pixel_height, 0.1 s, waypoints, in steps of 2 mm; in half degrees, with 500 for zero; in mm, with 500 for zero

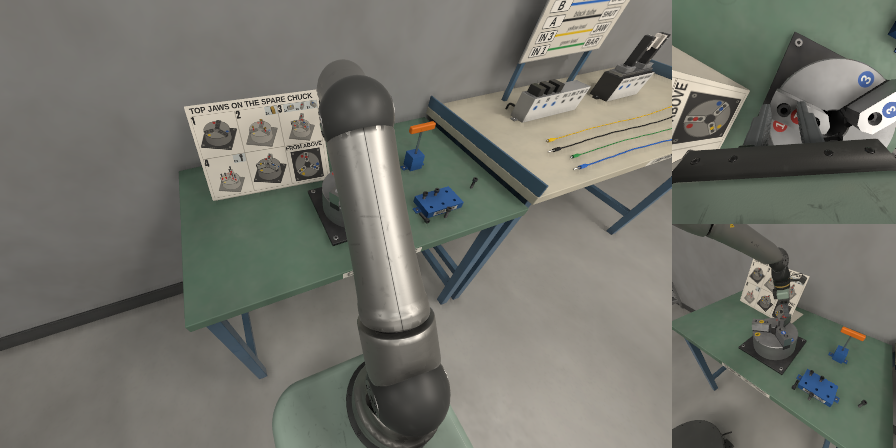R 28 529 724, 17 97 20, 78 -1 -62, 31. Camera 1486, 0 77 64, 100 0 0

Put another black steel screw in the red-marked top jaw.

R350149487501500500500
